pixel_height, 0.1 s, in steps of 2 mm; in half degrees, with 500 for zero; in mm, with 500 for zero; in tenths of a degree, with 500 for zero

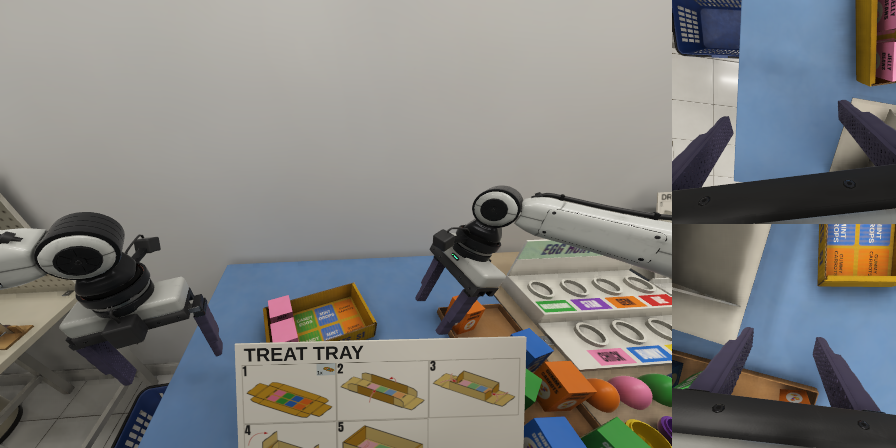R 210 425 309, -21 98 -6, -21 1 98, 73. L -286 417 204, 0 100 0, 94 0 34, 128. Base. Camera 1380, 0 54 84, 100 0 0

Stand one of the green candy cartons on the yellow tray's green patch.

R461319474501503494500 L174359481500500500500 B500500500
